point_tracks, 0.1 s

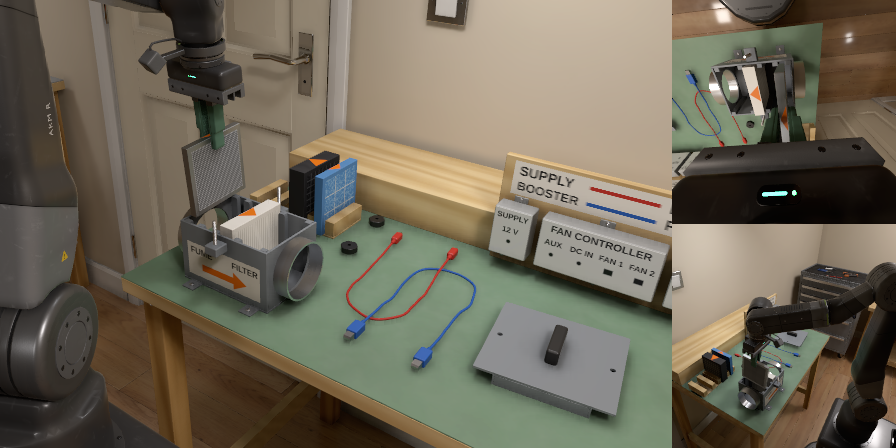R -192 -132 991, 1 85 53, -83 -29 48, 11. Base. Camera 588, 4 -88 -47
0: (202.1, 61.7, 0.928)
1: (218.8, 140.1, 0.984)
2: (203.9, 135.6, 0.999)
base: (0.000, 0.000, 0.000)

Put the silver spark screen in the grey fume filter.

0: (202.4, 65.5, 0.931)
1: (216.5, 142.7, 0.990)
2: (206.8, 139.7, 1.000)
